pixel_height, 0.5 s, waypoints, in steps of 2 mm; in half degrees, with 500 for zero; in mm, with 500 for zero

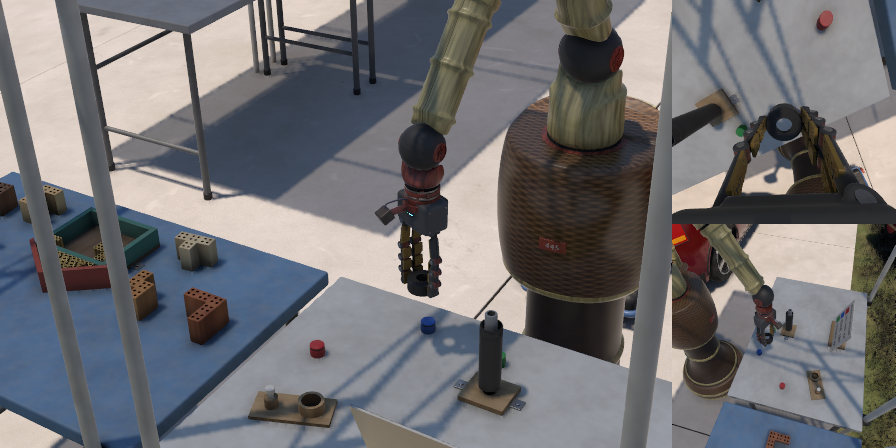R 105 1112 1628, -1 100 0, -53 -1 85, 54. Camera 2070, -3 52 86, 100 5 0

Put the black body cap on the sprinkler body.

R482281513500465499492
